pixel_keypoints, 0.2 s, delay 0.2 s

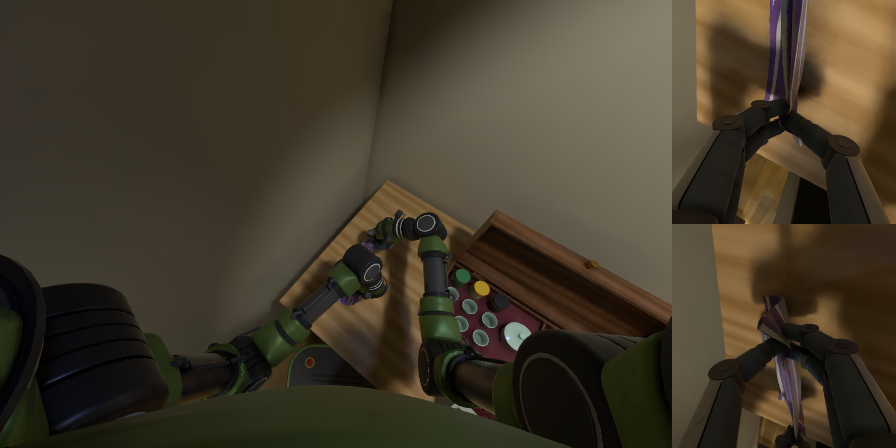R 138 64 933, -27 37 89, 88 47 7, 0, tips 0 -6 146, 12 6 147, -12 6 147. L 65 211 848, -27 37 89, 88 47 7, 0, tips 0 6 146, 12 -4 147, -12 -5 147. Base. Head 3 60. Camera 930, 0 -50 -87

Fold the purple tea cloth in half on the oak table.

R566523527545535522549539524t500527483i500479489m500478488 L548603529532611525527607523t500472483i500523487m500522488 B500500500 E500500
